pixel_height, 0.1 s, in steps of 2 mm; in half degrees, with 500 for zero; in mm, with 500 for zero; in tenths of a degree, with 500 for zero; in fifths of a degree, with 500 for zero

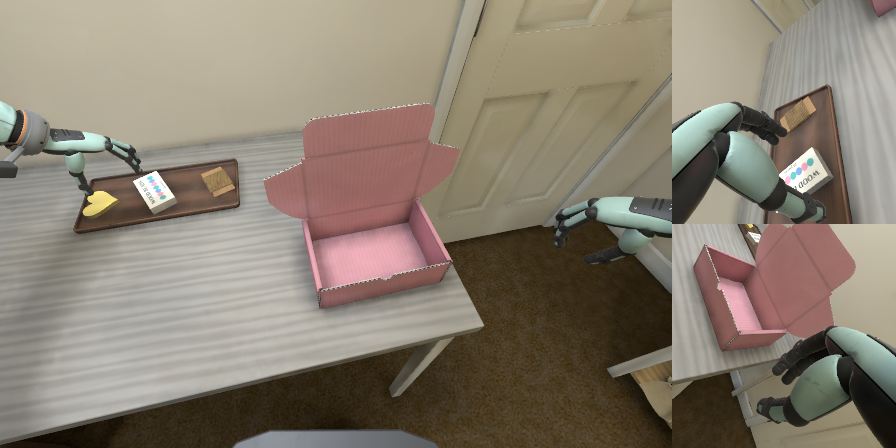R 326 351 230, -6 100 6, -71 -8 70, 26, tips 13 20 105, 18 58 105, 4 59 105. L -405 397 411, 0 100 0, -71 0 -70, 73, tips 12 4 104, 18 -82 106, 3 -82 105. Base. Head 0 43. Camera 1332, 0 79 61, 100 0 0

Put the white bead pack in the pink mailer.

R576247491500500500500t500500500m500500500 L112178468500500500499t500500500i500500500m500499500 B532525474
